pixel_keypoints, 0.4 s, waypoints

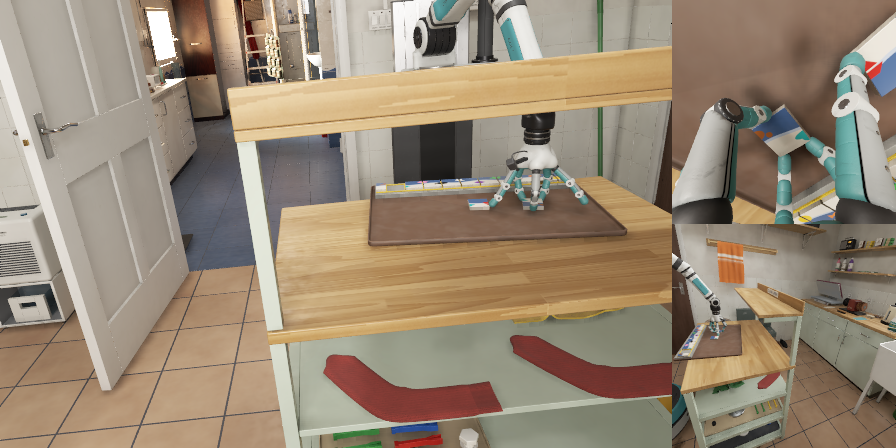R 494 -60 1285, 8 92 39, 28 -39 88, 58, tips 0 -37 146, 96 -31 143, 22 30 146, -21 30 146, -112 -37 129. Base. Camera 496, -9 -92 -38

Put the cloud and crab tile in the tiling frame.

R691380499687456505689443493t500512496i505498496m494491497r506492497l500500500 B500500500
